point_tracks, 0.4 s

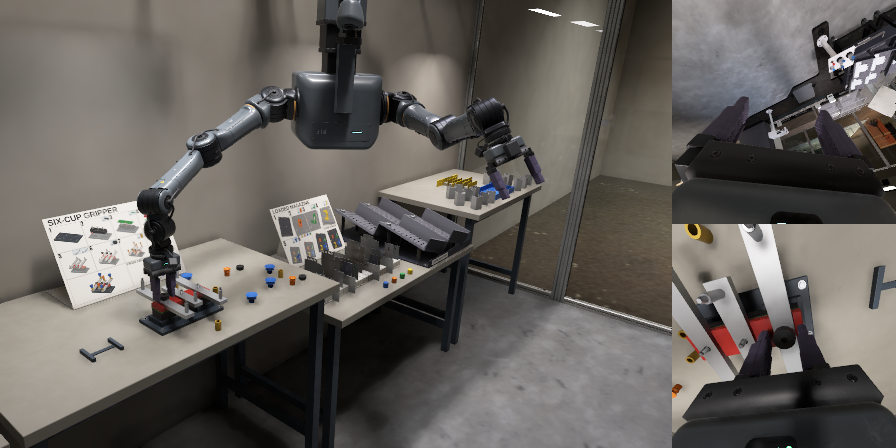R -516 211 1566, -4 95 31, -66 20 -72, 38. L 476 -95 1338, 41 91 -6, 90 -40 18, 94. Base. Camera 1658, 5 -95 -31
0: (160.6, 256.1, 1.529)
1: (171.6, 290.4, 1.587)
2: (154.2, 296.2, 1.545)
10: (500.7, 143.7, 1.345)
11: (539.2, 177.4, 1.348)
12: (502.0, 194.4, 1.328)
base: (0.000, 0.000, 0.000)

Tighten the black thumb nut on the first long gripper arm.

0: (160.6, 256.0, 1.529)
1: (166.0, 292.2, 1.573)
2: (160.0, 294.3, 1.558)
